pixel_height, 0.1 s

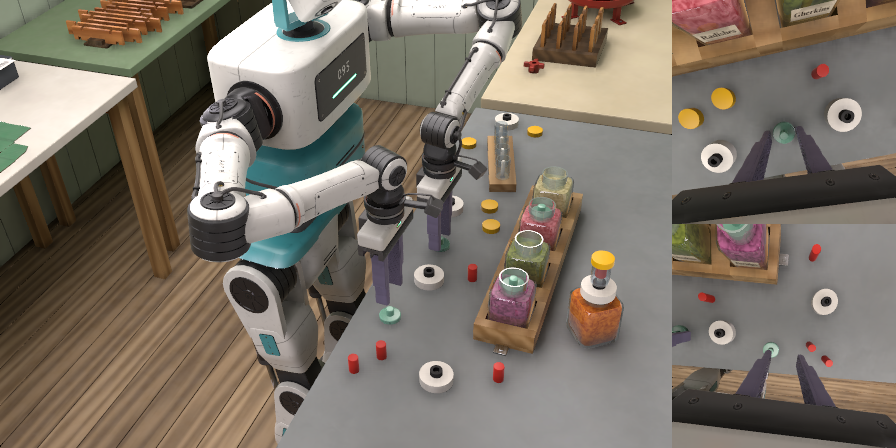R 20 987 1097, 0 100 0, -46 0 -89, 46. L 135 1070 1340, 0 100 0, -46 0 -89, 46. Base. Camera 1096, -5 61 79, 100 8 0

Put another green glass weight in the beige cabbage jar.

L439236026500500500460 B500500500
